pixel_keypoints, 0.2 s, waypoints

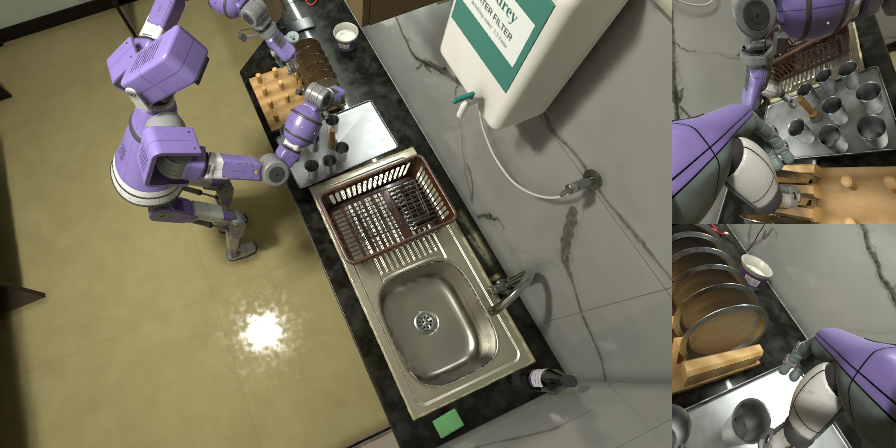R -11 -444 1548, 3 35 94, 54 -79 29, 68, tips 15 5 125, 24 88 125, 7 89 125, -10 40 66. L -185 -576 1493, 3 25 97, -82 -55 16, 27, tips 15 -26 125, 23 -68 126, 7 -68 126, -10 -41 66. Base. Camera 2293, -2 -35 -94

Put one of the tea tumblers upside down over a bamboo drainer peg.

R495298507t500500500i500501500m500500500r500500499 L444233500445262500453270501t500501500i500499500m500500500r500500500 B500500500
